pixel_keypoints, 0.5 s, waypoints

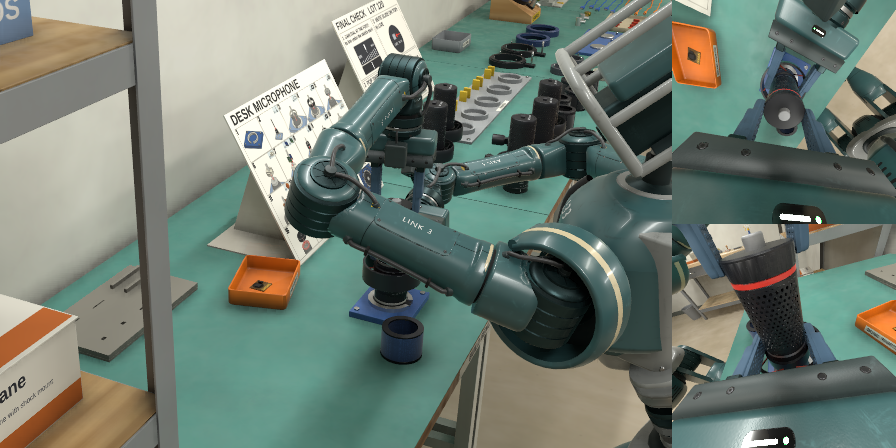R 95 52 1521, -41 59 -69, -91 -21 37, 53. L 96 -33 1477, -2 90 43, 98 12 -19, 52. Base. Camera 795, 3 -90 -43

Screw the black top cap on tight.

R582482500574553501539540499 L564360500586469502532463498 B501500500
